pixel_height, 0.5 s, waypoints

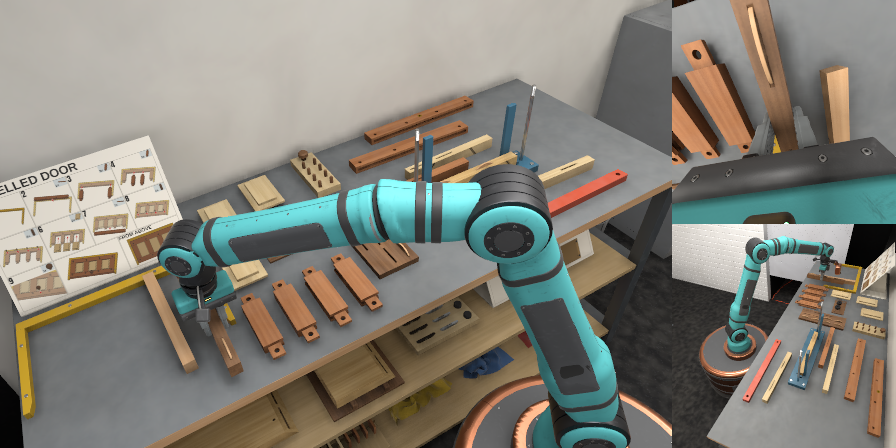R -322 860 683, 0 100 0, -88 0 -48, 26. Base. Camera 915, -5 66 75, 100 8 0

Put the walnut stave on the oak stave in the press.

R300272087500463499474 B500500500
